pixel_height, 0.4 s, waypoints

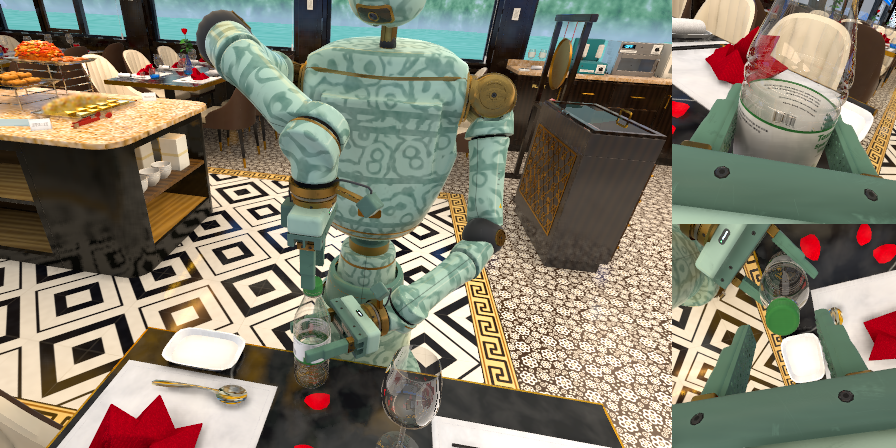R -20 351 490, 1 100 1, -19 1 -98, 52. L -32 497 485, -90 0 -43, -43 0 90, 62. Camera 591, 2 48 88, 100 -5 0

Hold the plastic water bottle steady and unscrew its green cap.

R311280216500500499500 L303339095500500500490
